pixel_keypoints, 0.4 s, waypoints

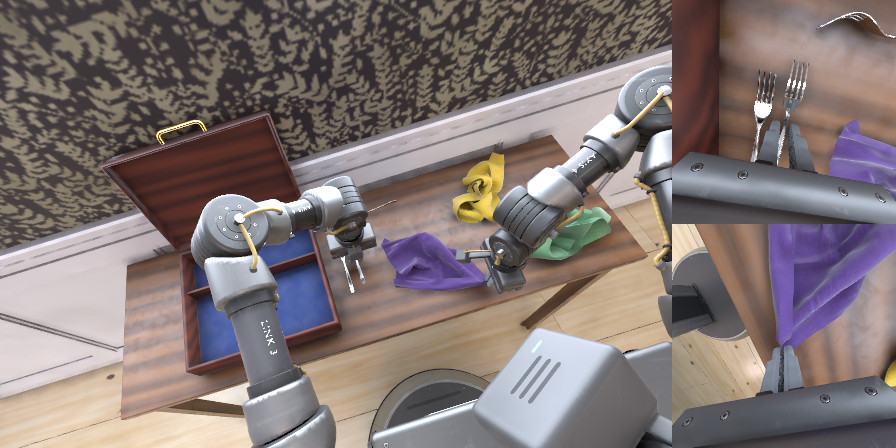R 362 130 847, 15 49 86, -15 -85 51, 3. L 51 87 952, 15 49 86, 96 -29 -1, 14. Base. Camera 883, -15 -49 -86

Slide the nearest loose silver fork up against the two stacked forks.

R666551500656591498651573502 L512509470526537473509545473
